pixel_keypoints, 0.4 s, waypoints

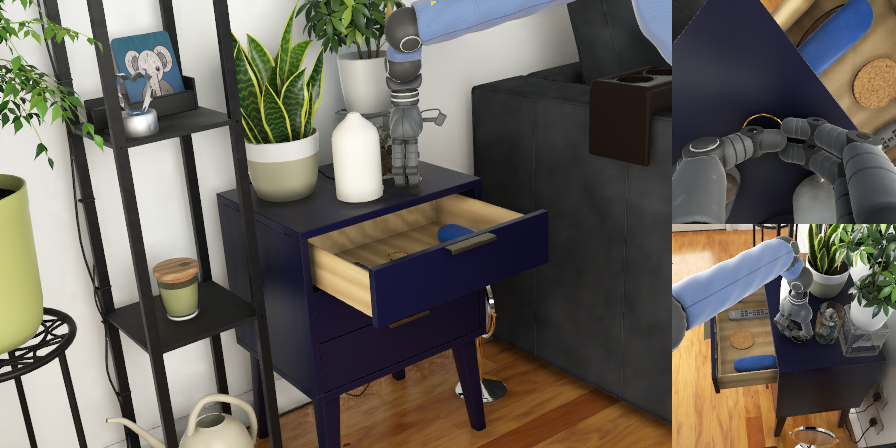R 161 -89 1932, 8 94 33, -20 34 -92, 0, tips 0 -9 157, 15 6 159, -15 5 159. Camera 1225, -9 -94 -34

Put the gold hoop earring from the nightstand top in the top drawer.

R571345493t500501500i500499500m500499500
